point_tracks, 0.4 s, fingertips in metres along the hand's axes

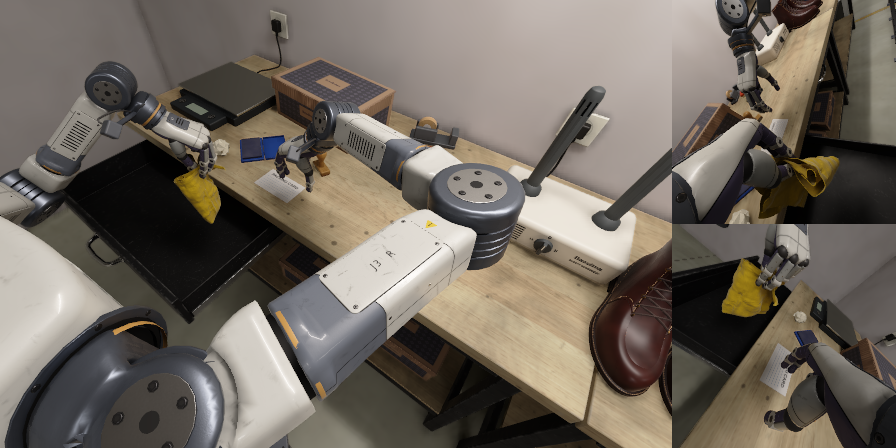R -97 -108 756, -3 64 77, -79 -48 37, 67, tips 15 6 125, 21 88 126, 4 88 125, -9 33 67, -20 35 61. L -312 -124 721, -3 64 77, -100 5 -8, 0, tips 15 -37 125, 25 -49 125, 7 -50 127, -10 -43 56, -22 -42 51. Base. Camera 1510, 3 -64 -77
0: (291.4, 136.8, 0.664)
1: (308.8, 186.5, 0.740)
2: (282.1, 171.1, 0.772)
3 thumb: (0.015, 0.006, 0.125)
4 index: (0.021, 0.088, 0.126)
5 middle: (0.004, 0.088, 0.125)
6 ring: (-0.009, 0.033, 0.067)
7 little: (-0.020, 0.035, 0.061)
10: (182.7, 124.3, 0.628)
11: (196.2, 170.0, 0.720)
12: (205.1, 169.6, 0.722)
13 thumb: (0.015, -0.037, 0.125)
14 index: (0.025, -0.049, 0.125)
15 middle: (0.007, -0.050, 0.127)
16 ring: (-0.010, -0.043, 0.056)
17 little: (-0.022, -0.042, 0.051)
base: (0.000, 0.000, 0.000)

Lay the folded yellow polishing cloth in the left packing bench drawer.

0: (291.4, 136.9, 0.664)
1: (308.8, 186.6, 0.740)
2: (282.1, 171.1, 0.772)
3 thumb: (0.015, 0.005, 0.124)
6 ring: (-0.010, 0.034, 0.067)
7 little: (-0.019, 0.035, 0.060)
10: (183.4, 136.7, 0.645)
11: (196.9, 179.1, 0.738)
12: (204.9, 180.2, 0.736)
13 thumb: (0.016, -0.052, 0.121)
14 index: (0.022, -0.043, 0.123)
15 middle: (0.005, -0.042, 0.123)
17 little: (-0.021, -0.042, 0.051)
